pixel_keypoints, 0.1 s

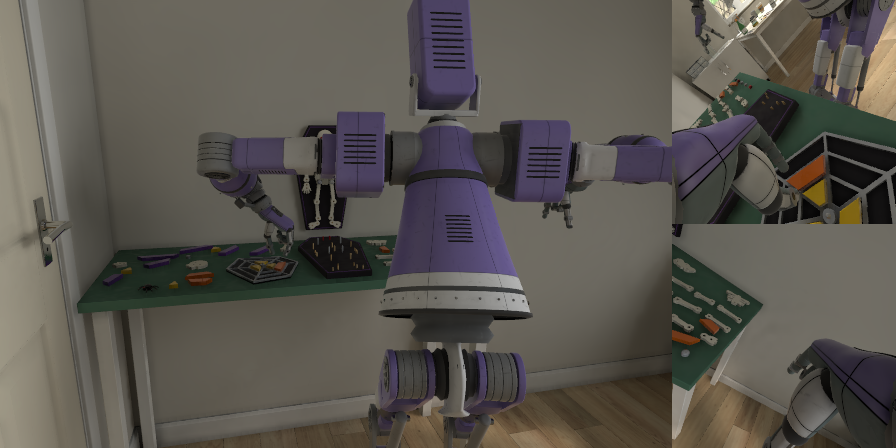R 653 -13 1318, -1 97 25, -14 -25 96, 72, tips 15 -12 123, 15 106 124, 6 44 74, -10 40 66. L -171 82 1339, -8 94 33, -99 -11 8, 12, tips 15 -28 124, 15 -66 126, 6 -44 74, -10 -41 66. Base. Camera 469, 1 -97 -25

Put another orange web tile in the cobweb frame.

R723432500727497503710486497t500500500i500500500m500500500r500500500 L452473498444528499458530497t500500499i500500500m500500500r500500500 B500500500
